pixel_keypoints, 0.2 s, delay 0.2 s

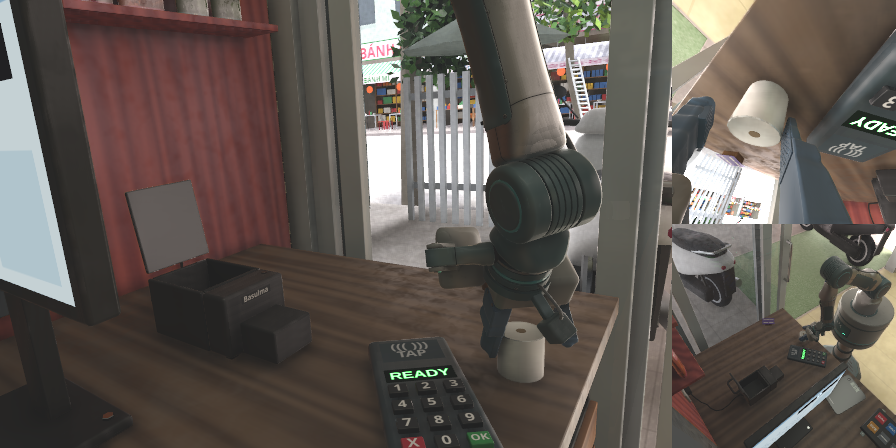R 204 151 619, 6 71 70, -100 8 1, 78. Camera 1098, -7 -97 -24

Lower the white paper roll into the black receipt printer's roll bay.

R677593506
